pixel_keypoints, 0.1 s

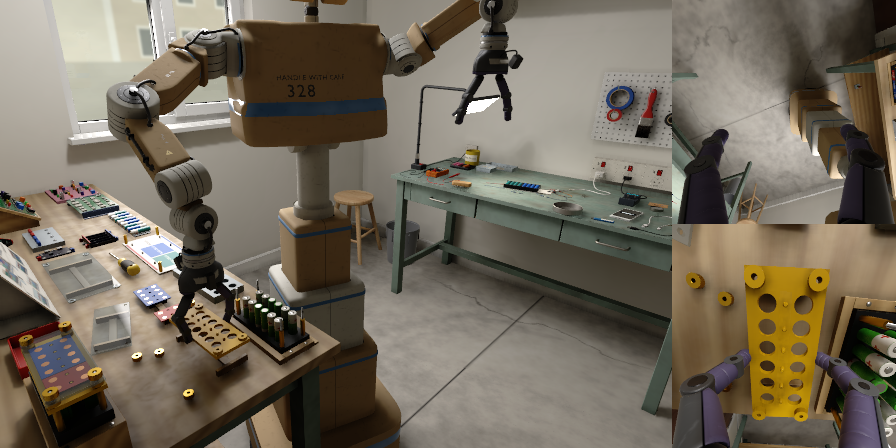R -262 211 865, 0 93 36, 68 -27 68, 70, tips 0 -45 146, 0 42 147. L 355 -256 1006, 0 93 37, -91 15 -38, 126, tips 0 75 146, 0 -74 147. Base. Camera 1371, 0 -93 -36

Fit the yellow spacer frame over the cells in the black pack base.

R363539477353631485387608474t500519498i500473495 L653259500 B500500500
